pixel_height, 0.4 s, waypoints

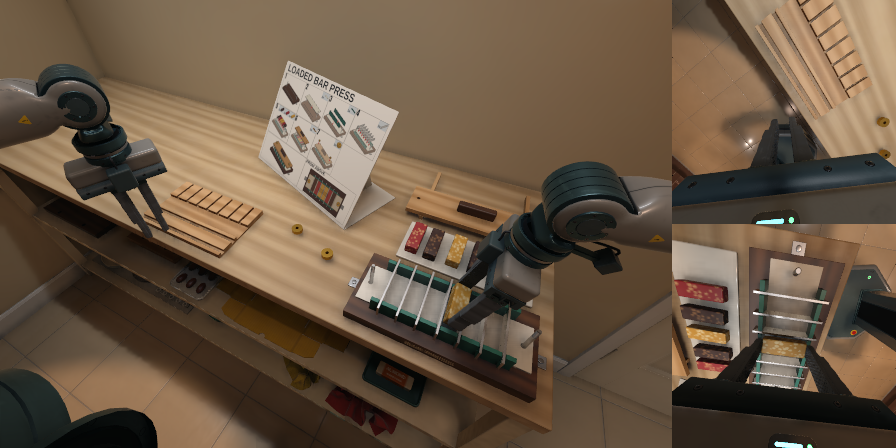R 223 477 277, -19 98 9, -45 0 -89, 80. L -360 438 419, 0 100 0, 80 0 60, 20. Base. Camera 562, 0 72 70, 100 0 0

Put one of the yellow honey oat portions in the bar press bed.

R457303072489500478497 L154226125 B500500500
